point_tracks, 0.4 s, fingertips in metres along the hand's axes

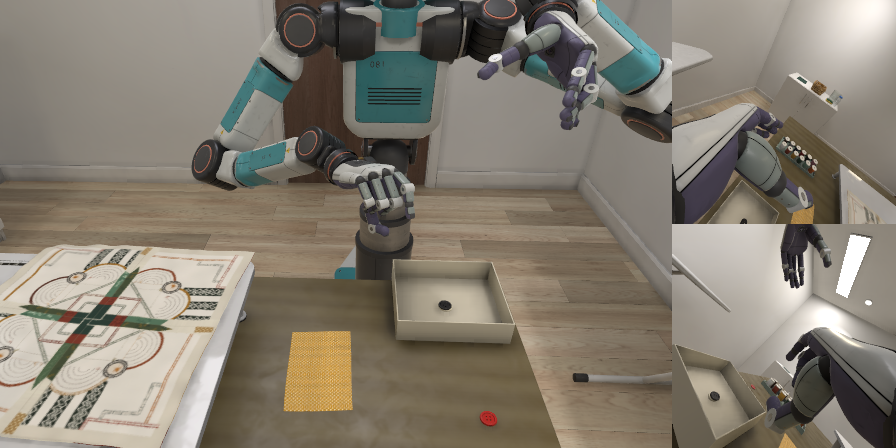R 97 1 739, 35 91 -21, 42 -35 -84, 35, tips 15 10 113, 15 85 114, 7 36 86, -9 31 78, -18 33 71. L 231 -165 566, -73 65 -22, -63 -52 58, 93, tips 15 10 122, 21 -103 119, 4 -105 123, -13 -106 119, -28 -101 98. Camera 1273, -1 -84 -54
0: (368.6, 156.3, 0.764)
1: (387.6, 229.7, 0.762)
2: (406.3, 217.3, 0.716)
3 thumb: (0.015, 0.010, 0.113)
4 index: (0.015, 0.085, 0.114)
5 middle: (0.007, 0.036, 0.086)
6 ring: (-0.009, 0.031, 0.078)
7 little: (-0.018, 0.033, 0.071)
10: (587.6, 30.7, 0.592)
11: (488.0, 70.5, 0.599)
12: (569.7, 103.6, 0.533)
13 thumb: (0.015, 0.010, 0.122)
14 index: (0.021, -0.103, 0.119)
15 middle: (0.004, -0.105, 0.123)
16 ring: (-0.013, -0.106, 0.119)
17 little: (-0.028, -0.101, 0.098)

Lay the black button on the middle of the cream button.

0: (366.0, 156.3, 0.767)
1: (385.7, 229.3, 0.762)
2: (403.8, 216.3, 0.716)
4 index: (0.015, 0.085, 0.113)
5 middle: (0.007, 0.036, 0.087)
6 ring: (-0.008, 0.031, 0.078)
10: (587.5, 30.8, 0.592)
11: (488.0, 70.7, 0.598)
12: (569.7, 103.7, 0.533)
